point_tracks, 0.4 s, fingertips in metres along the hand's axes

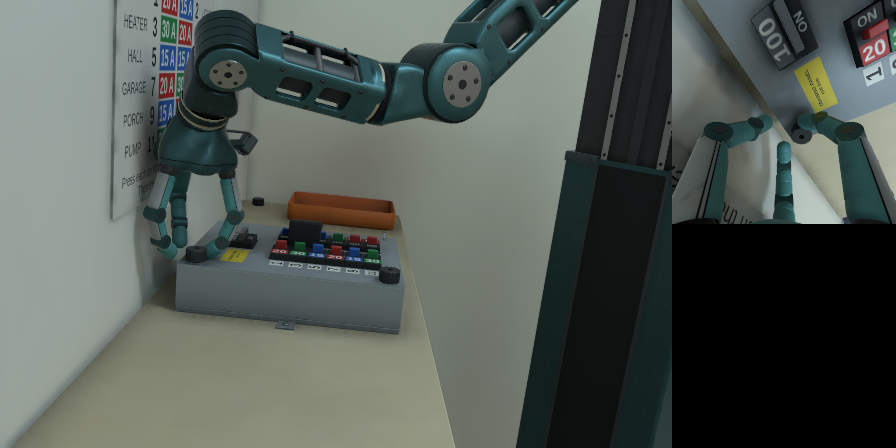R -181 23 804, -16 96 24, 45 28 -84, 35, tips 0 -25 152, 24 14 153, -21 12 152. Base. Camera 300, 10 -97 -23
0: (195.4, 143.9, 0.776)
1: (178.9, 235.3, 0.827)
2: (190.8, 249.2, 0.781)
3 thumb: (0.000, -0.025, 0.152)
4 index: (0.024, 0.014, 0.153)
5 middle: (-0.021, 0.012, 0.152)
base: (0.000, 0.000, 0.000)

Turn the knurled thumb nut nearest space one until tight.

0: (215.9, 147.9, 0.752)
1: (196.6, 242.1, 0.802)
2: (209.6, 256.3, 0.757)
4 index: (0.021, 0.013, 0.152)
base: (0.000, 0.000, 0.002)
